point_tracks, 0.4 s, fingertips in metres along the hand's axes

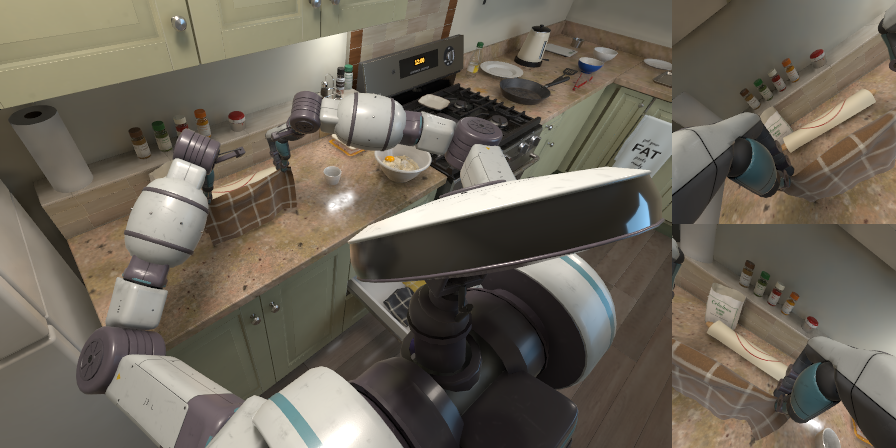R -174 -189 1129, -4 71 70, -62 -56 54, 0, tips 22 46 154, 31 61 155, 7 59 154. L -373 -79 1011, -4 71 71, 62 57 -54, 0, tips 18 -49 153, 30 -60 154, 6 -62 155. Base. Camera 1796, 4 -71 -71
0: (277.7, 130.3, 1.045)
1: (282.2, 165.4, 1.124)
2: (278.9, 162.4, 1.135)
3 thumb: (0.022, 0.046, 0.154)
4 index: (0.031, 0.061, 0.155)
5 middle: (0.007, 0.059, 0.154)
10: (195.1, 160.9, 0.927)
11: (206.4, 197.5, 1.006)
12: (203.5, 193.8, 1.017)
13 thumb: (0.018, -0.049, 0.153)
14 index: (0.030, -0.060, 0.154)
15 middle: (0.006, -0.062, 0.155)
base: (0.000, 0.000, 0.000)

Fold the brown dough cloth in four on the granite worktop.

0: (280.7, 141.6, 1.061)
1: (285.0, 175.4, 1.140)
2: (281.6, 172.4, 1.151)
3 thumb: (0.026, 0.084, 0.137)
4 index: (0.028, 0.037, 0.143)
5 middle: (0.007, 0.050, 0.148)
10: (199.8, 173.2, 0.942)
11: (210.5, 208.3, 1.022)
12: (207.6, 204.5, 1.032)
13 thumb: (0.026, -0.086, 0.136)
14 index: (0.028, -0.038, 0.143)
15 middle: (0.007, -0.050, 0.148)
